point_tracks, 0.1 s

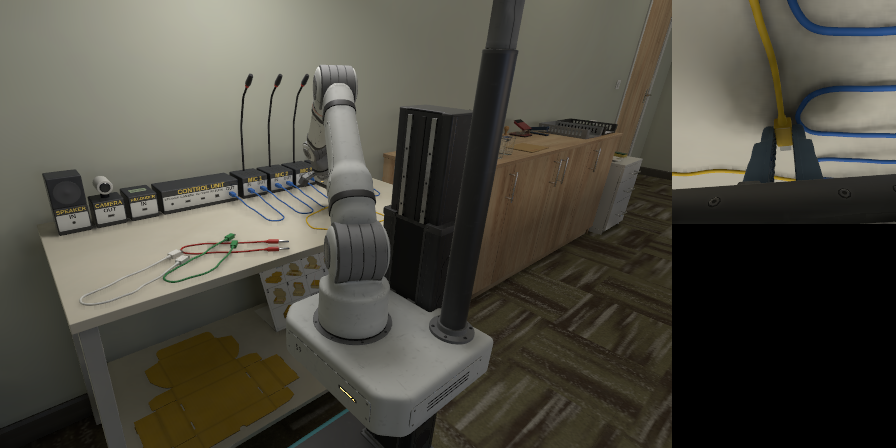R 3 -79 1423, 30 74 60, -61 -33 72, 15. Base. Camera 1301, 3 -92 -38
0: (325.2, 173.3, 1.351)
1: (338.8, 202.3, 1.410)
2: (332.9, 199.4, 1.436)
base: (0.000, 0.000, 0.000)

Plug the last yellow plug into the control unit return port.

0: (321.6, 164.4, 1.335)
1: (333.9, 193.2, 1.402)
2: (330.2, 191.7, 1.415)
